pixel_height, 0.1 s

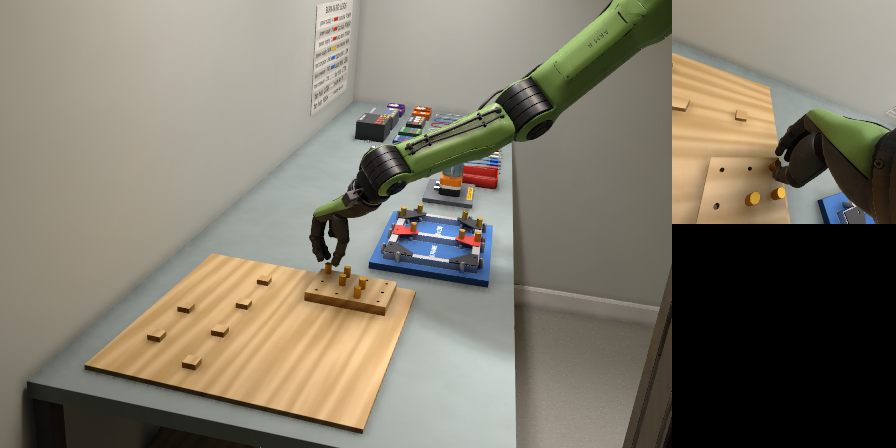R 25 530 1198, 0 100 0, -69 0 72, 15, tips 15 31 124, 24 62 125, 6 62 125, -10 41 66. Base. Camera 592, 3 36 93, 100 -7 0

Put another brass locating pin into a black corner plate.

R328260051500492500501t499500500i500500500m500500500r500500499
